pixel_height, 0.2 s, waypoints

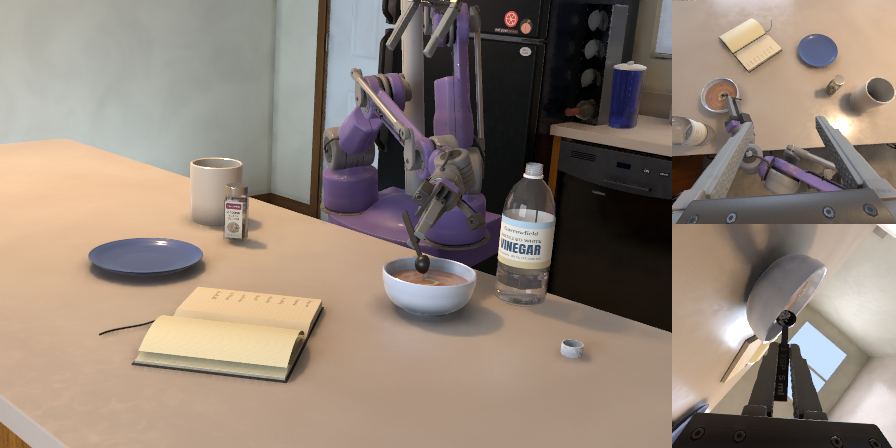R 159 421 1451, -36 29 -89, 41 -80 -43, 14. L 146 125 1698, -45 81 -39, -72 -6 70, 80. Camera 517, 1 27 96, 100 -5 0

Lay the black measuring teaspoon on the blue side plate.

R419235098498494518486 L410045393
